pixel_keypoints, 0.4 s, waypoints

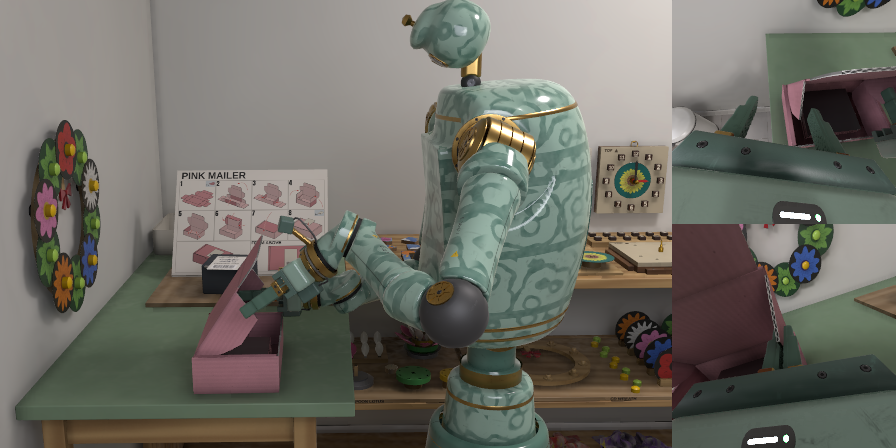R -186 145 1533, -100 4 8, 7 -15 99, 2. L -137 140 1292, -79 56 24, 23 -10 97, 70. Base. Camera 600, -1 -97 -22

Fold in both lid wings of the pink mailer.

R467601500408605502410602498 L445521474424596482389598493 B500500500
